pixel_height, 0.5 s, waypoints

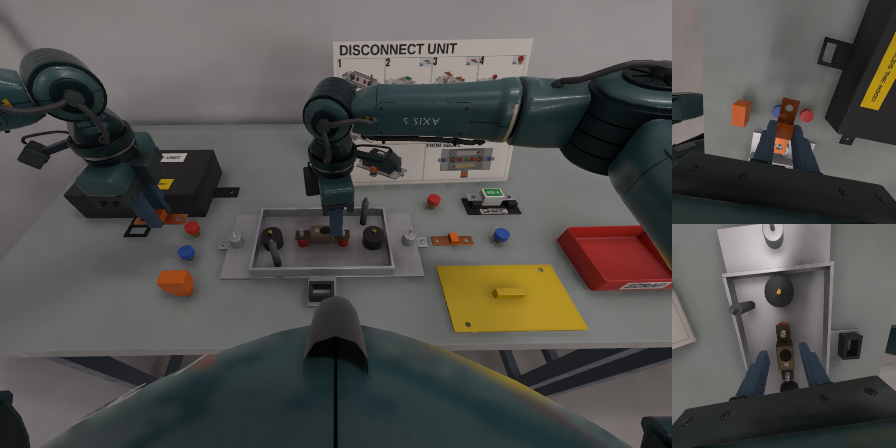R -4 388 338, 1 100 0, 15 0 -99, 42. L -296 347 313, 0 100 0, -1 0 100, 21. Base. Head 0 50. Camera 461, 0 77 64, 100 0 0

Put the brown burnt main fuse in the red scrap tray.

R321219070500515501500 L156213114500500500491
